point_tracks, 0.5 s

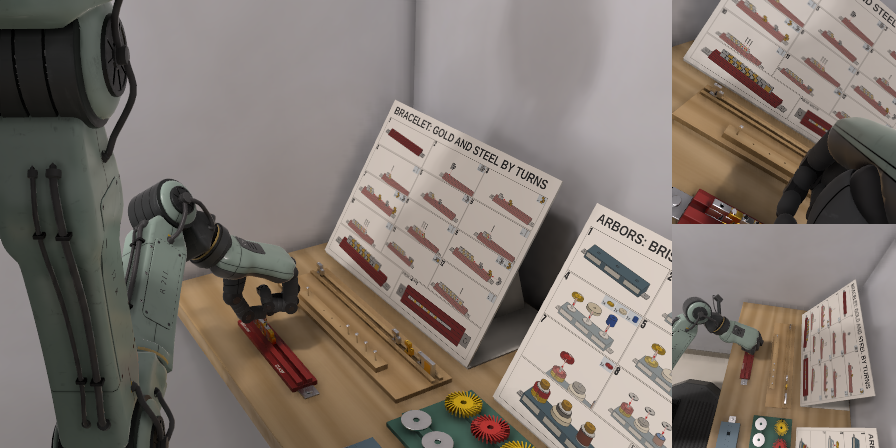R -101 141 1293, 9 86 50, 92 -26 29, 0, tips 22 47 129, 25 63 131, 8 53 83, -13 50 73. Camera 756, -2 -89 -45
0: (257.0, 249.2, 1.233)
1: (261.4, 318.9, 1.290)
2: (273.9, 314.9, 1.296)
3: (0.022, 0.047, 0.129)
4: (0.025, 0.063, 0.131)
5: (0.008, 0.053, 0.083)
6: (-0.013, 0.050, 0.073)

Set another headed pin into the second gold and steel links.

0: (257.9, 255.3, 1.237)
1: (262.2, 324.5, 1.294)
2: (274.7, 320.6, 1.300)
3: (0.023, 0.049, 0.127)
4: (0.026, 0.061, 0.129)
